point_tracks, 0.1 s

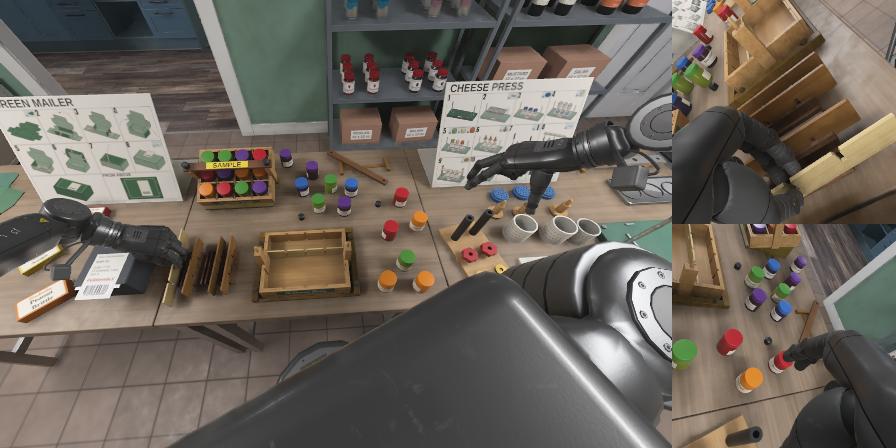R 328 -57 504, 0 56 83, -81 -49 33, 96, tips 15 -12 123, 23 106 124, 6 106 125, -10 40 67, -21 39 60. L -421 100 652, 7 55 83, -99 14 -1, 10, tips 15 -35 124, 24 -59 126, 6 -59 125, -10 -41 66, -22 -39 59. Base. Head -27 56. Camera 1459, 0 -56 -83
0: (539.0, 145.4, 0.405)
1: (529.6, 208.0, 0.485)
2: (470.2, 181.8, 0.523)
3: (0.015, -0.012, 0.123)
4: (0.023, 0.106, 0.124)
5: (0.006, 0.106, 0.125)
6: (-0.010, 0.040, 0.067)
7: (-0.021, 0.039, 0.060)
10: (139.2, 238.3, 0.552)
11: (166.6, 262.4, 0.651)
12: (178.0, 260.7, 0.652)
13: (0.015, -0.035, 0.124)
14: (0.024, -0.059, 0.126)
15: (0.006, -0.059, 0.125)
16: (-0.010, -0.041, 0.066)
17: (-0.022, -0.039, 0.059)
base: (0.000, 0.000, 0.000)
head: (-0.472, 0.977)

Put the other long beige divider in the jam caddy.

0: (539.1, 145.4, 0.405)
1: (529.7, 208.0, 0.485)
2: (470.3, 181.8, 0.523)
7: (-0.021, 0.039, 0.059)
10: (139.0, 238.4, 0.552)
11: (168.3, 262.1, 0.651)
12: (176.1, 261.0, 0.652)
13: (0.015, -0.040, 0.124)
14: (0.024, -0.053, 0.126)
15: (0.006, -0.054, 0.125)
